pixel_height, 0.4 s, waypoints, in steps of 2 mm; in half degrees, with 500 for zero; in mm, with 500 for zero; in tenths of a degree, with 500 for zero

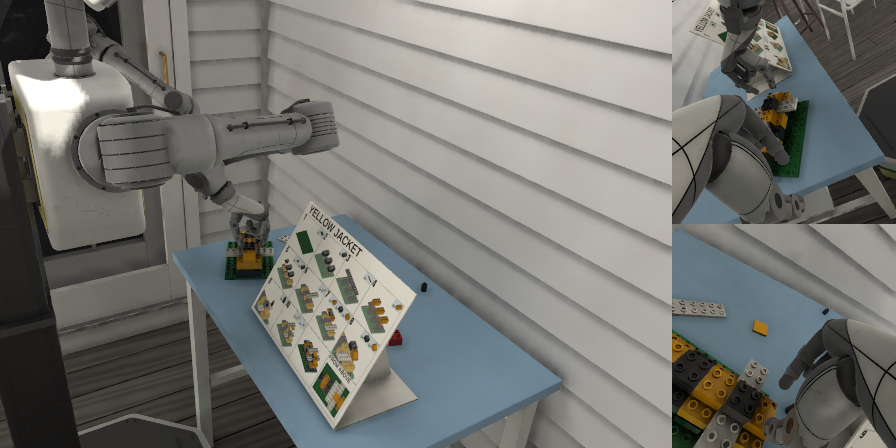R -175 729 1291, 2 100 0, 99 -2 14, 20, tips 14 25 134, 16 75 135, 7 48 68, -11 47 61. L -343 682 1485, -1 100 0, -63 -1 77, 21, tips 14 -25 134, 17 -76 135, 6 -47 80, -11 -43 71. Base. Camera 1572, 3 46 89, 100 -6 0

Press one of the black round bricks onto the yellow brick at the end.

R300227437500477501506t499496500i500504500m500499511r500497509 L231215437500508499501t500501500i500499500m500500500r500500500 B500500500
